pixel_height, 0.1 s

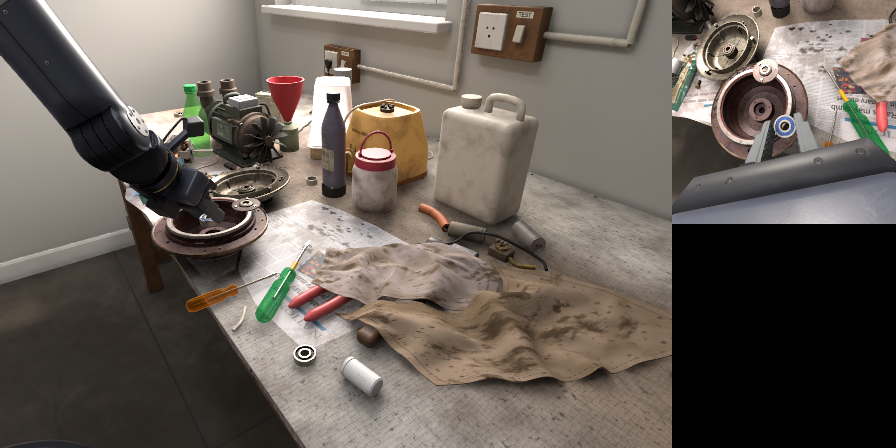R -216 340 638, 25 78 57, 91 0 -40, 31. Base. Camera 461, 0 49 87, 100 0 0

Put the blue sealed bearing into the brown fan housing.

R191211114500490500495 B500500500
